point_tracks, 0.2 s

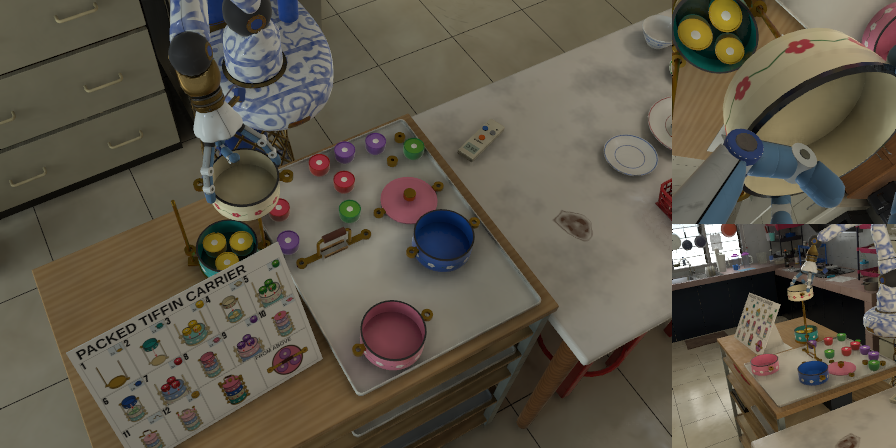R -196 -105 1395, 22 75 62, 57 42 -71, 113, tips 0 27 98, 72 38 146, -76 40 143. Base. Camera 1419, -1 -55 -84
0: (214.2, 117.0, 1.321)
1: (218.6, 156.8, 1.443)
2: (250.8, 182.2, 1.348)
3: (0.000, 0.027, 0.098)
4: (0.072, 0.038, 0.146)
5: (-0.076, 0.040, 0.143)
base: (0.000, 0.000, 0.000)

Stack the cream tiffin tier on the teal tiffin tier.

0: (188.9, 115.3, 1.333)
1: (197.3, 155.9, 1.451)
2: (221.8, 179.6, 1.366)
4: (0.060, 0.036, 0.149)
5: (-0.065, 0.039, 0.147)
